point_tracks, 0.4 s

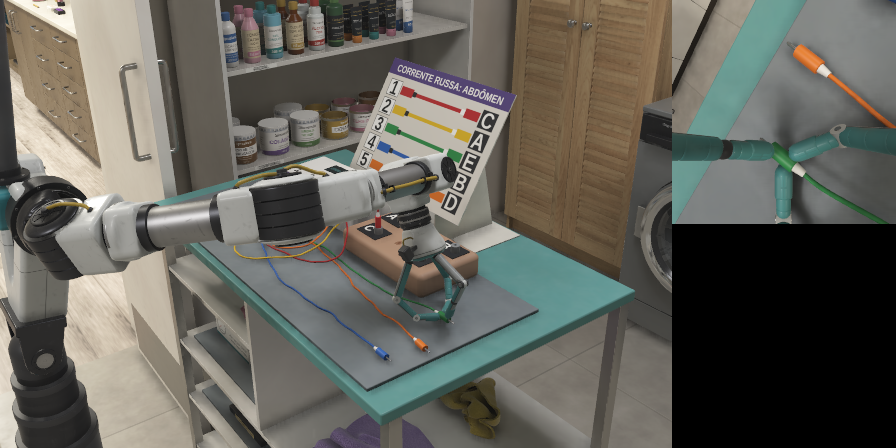R 208 197 1452, 29 95 9, -52 8 85, 14, tips 0 -16 166, 11 6 166, -10 6 166. Base. Camera 832, -4 -90 -44
0: (428.0, 267.1, 1.441)
1: (451.5, 328.0, 1.437)
2: (440.0, 327.3, 1.466)
3: (0.000, -0.016, 0.166)
4: (0.011, 0.006, 0.166)
5: (-0.010, 0.006, 0.166)
base: (0.000, 0.000, 0.000)

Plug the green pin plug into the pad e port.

0: (427.9, 262.4, 1.437)
1: (449.0, 323.3, 1.439)
2: (442.2, 323.0, 1.456)
3: (0.000, -0.011, 0.164)
4: (0.005, 0.003, 0.163)
5: (-0.003, 0.002, 0.163)
